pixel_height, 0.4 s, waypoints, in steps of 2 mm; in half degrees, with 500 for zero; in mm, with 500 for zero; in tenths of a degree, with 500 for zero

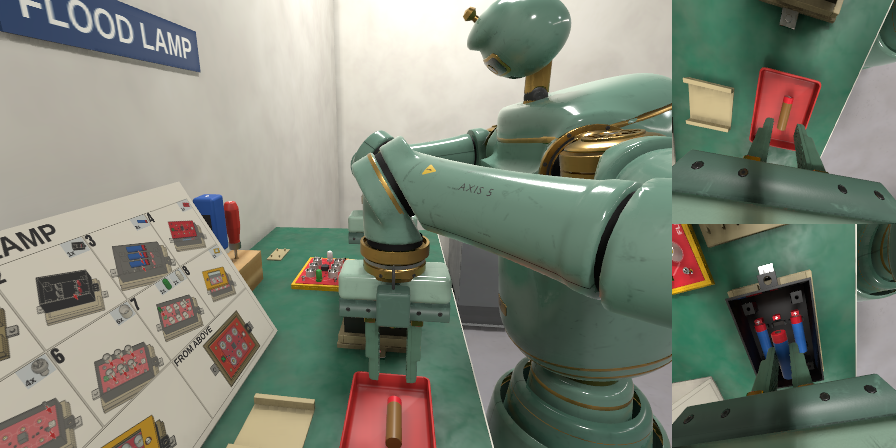R 74 276 609, 1 100 0, 98 -1 -18, 17. L 55 273 366, 0 100 1, 99 0 -16, 30. Base. Camera 1137, -1 27 96, 100 3 0

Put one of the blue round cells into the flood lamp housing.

R381297412499500500483 L392366432500500500500 B500500500
